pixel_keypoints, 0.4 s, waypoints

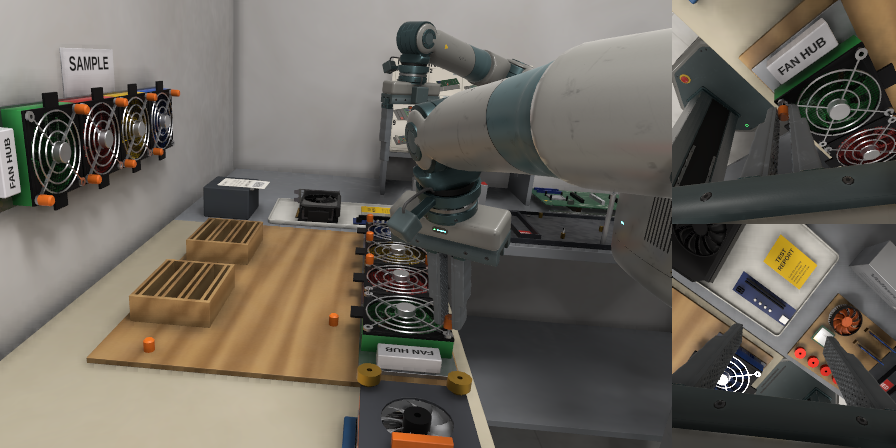R 161 -162 1238, -6 95 30, 89 -8 44, 100. L 148 118 686, 13 82 56, -83 -21 51, 13. Base. Camera 385, 6 -95 -30

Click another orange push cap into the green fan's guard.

R572318500 L610536505605641499618647509 B500500500
